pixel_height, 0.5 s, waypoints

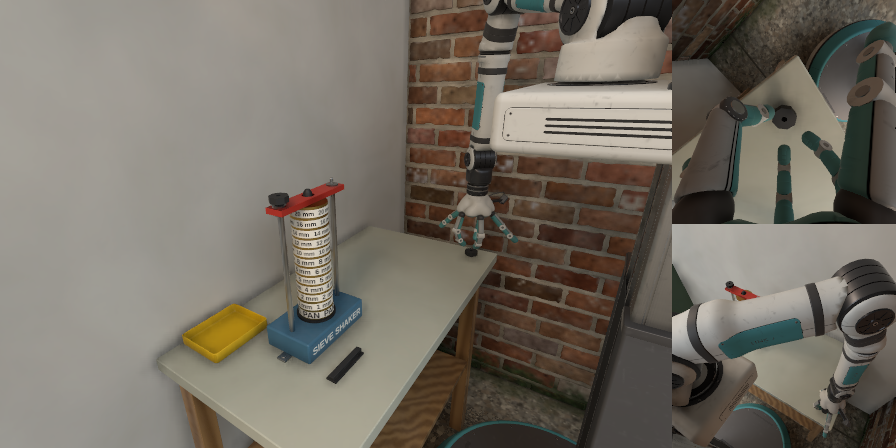R 398 490 1053, 0 100 0, -60 0 -80, 48, tips 0 -32 146, 111 -36 131, 19 26 146, -19 26 147, -113 -37 129. Base. Camera 543, -2 37 93, 100 4 0

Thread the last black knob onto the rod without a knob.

R471245034500500500499t500500500i501500499m500501500r500500500l500500500 B500500500
